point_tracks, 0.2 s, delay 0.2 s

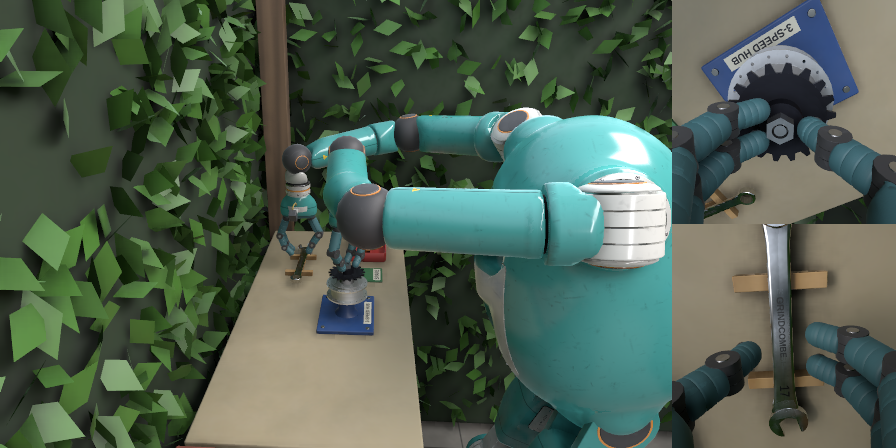R -92 62 1399, 1 93 37, -100 -2 7, 28, tips 0 -23 145, 12 22 147, -12 22 147. L 22 81 1153, 1 92 39, -59 31 -74, 17, tips 0 17 146, 12 -17 147, -12 -17 147. Base. Camera 652, -1 -92 -39
0: (297.6, 203.0, 1.354)
1: (308.3, 247.4, 1.398)
2: (289.8, 247.0, 1.401)
3: (0.000, -0.023, 0.145)
4: (0.012, 0.022, 0.147)
5: (-0.012, 0.022, 0.147)
10: (345.7, 208.1, 1.106)
11: (340.4, 264.5, 1.139)
12: (350.6, 258.1, 1.166)
13: (0.000, 0.017, 0.146)
14: (0.012, -0.017, 0.147)
15: (-0.012, -0.017, 0.147)
base: (0.000, 0.000, 0.000)

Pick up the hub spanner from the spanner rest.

0: (297.6, 203.0, 1.355)
1: (308.5, 247.4, 1.398)
2: (289.7, 246.9, 1.401)
3: (0.000, -0.024, 0.145)
4: (0.012, 0.021, 0.147)
10: (345.6, 208.2, 1.106)
11: (342.7, 263.1, 1.145)
12: (348.3, 259.6, 1.160)
13: (0.000, 0.010, 0.146)
14: (0.012, -0.014, 0.147)
15: (-0.012, -0.013, 0.147)
